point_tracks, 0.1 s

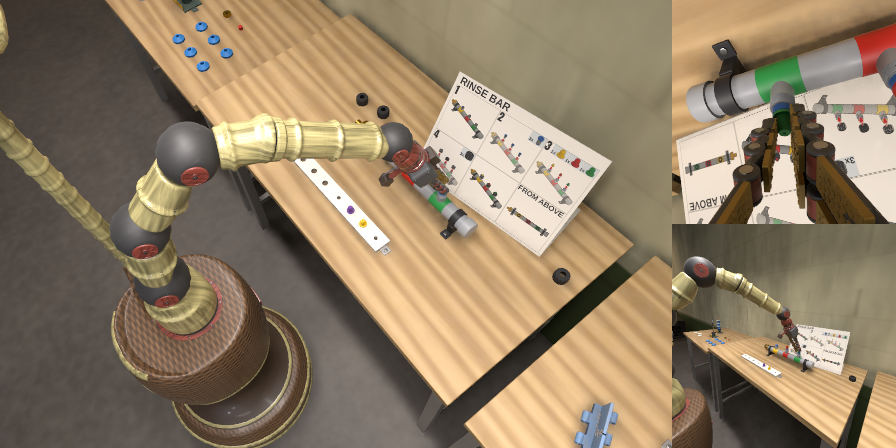R 266 -97 1264, 53 26 81, -33 -81 48, 12. Base. Camera 1208, -7 -48 -87
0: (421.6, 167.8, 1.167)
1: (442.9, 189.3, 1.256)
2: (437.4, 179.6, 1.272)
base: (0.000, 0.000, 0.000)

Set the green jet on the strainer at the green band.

0: (421.5, 168.2, 1.168)
1: (443.7, 191.7, 1.255)
2: (436.2, 178.2, 1.276)
